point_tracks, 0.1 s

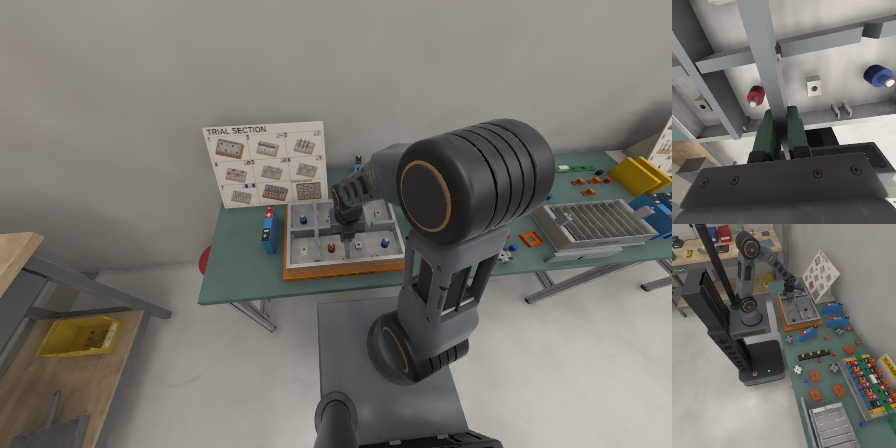R 30 34 691, 0 55 83, 99 -8 6, 12. Base. Head -5 56. Camera 718, 0 -56 -83
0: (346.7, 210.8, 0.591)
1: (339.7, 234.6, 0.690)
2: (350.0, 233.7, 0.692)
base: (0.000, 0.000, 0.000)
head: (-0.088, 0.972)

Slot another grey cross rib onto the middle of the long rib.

0: (346.6, 212.2, 0.595)
1: (341.6, 235.3, 0.695)
2: (348.0, 234.7, 0.696)
head: (-0.089, 0.970)
